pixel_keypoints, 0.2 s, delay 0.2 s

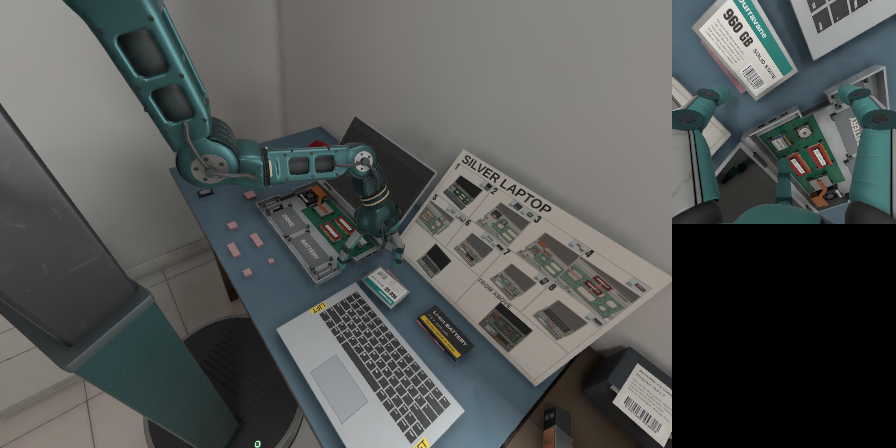R 73 65 735, -13 71 69, -91 -36 20, 134, tips 0 -75 152, 66 38 153, -65 38 153. Base. Camera 1419, 8 -69 -72

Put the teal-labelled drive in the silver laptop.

R560512424571592425510552407t500501500i497498500m503498500 B500500500
